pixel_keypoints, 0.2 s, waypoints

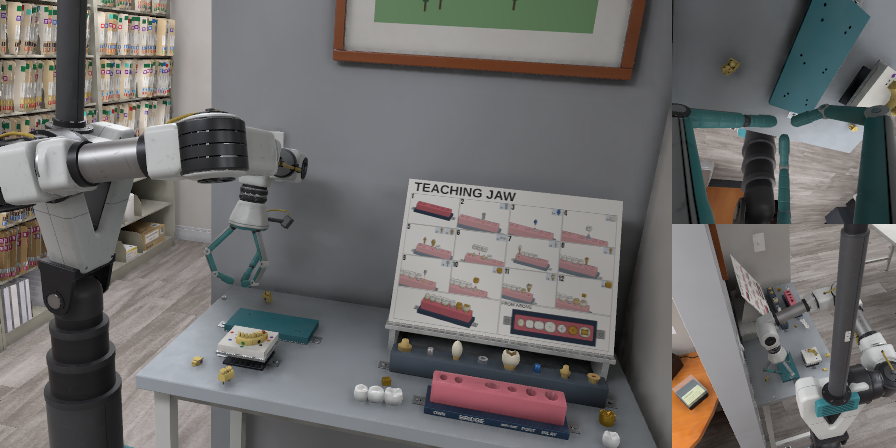R -211 151 1291, -17 98 9, -31 3 -95, 22, tips 0 -17 167, 15 8 168, -16 9 168. Camera 579, 6 -96 -28

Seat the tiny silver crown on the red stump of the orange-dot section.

R400519524397593532393601536t500502500i498500500m502498500
